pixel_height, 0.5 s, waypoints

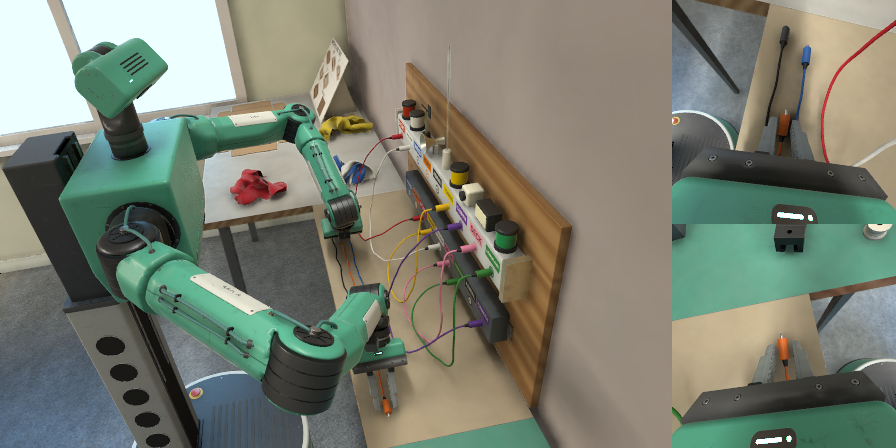R 10 897 661, 9 82 -57, -99 0 -15, 24. L -76 895 1248, -9 81 58, 99 0 16, 20. Base. Camera 913, -6 56 83, 99 10 0

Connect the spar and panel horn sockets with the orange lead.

R385401016500500500476 L340237015499500500480
